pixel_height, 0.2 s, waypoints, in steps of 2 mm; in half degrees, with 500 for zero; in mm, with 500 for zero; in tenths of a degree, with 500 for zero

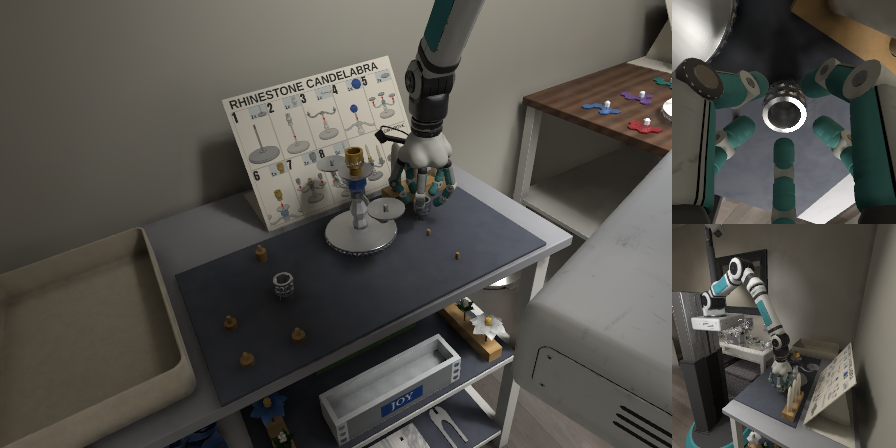R 127 533 806, -4 100 2, 100 4 7, 48, tips 0 -32 146, 31 -10 146, 19 26 147, -19 26 147, -30 -10 146. Base. Camera 1437, -6 59 81, 99 10 0

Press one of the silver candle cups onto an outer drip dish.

R422199447498500495491t500505500i496502500m497497500r503497500l504502500 B500500500
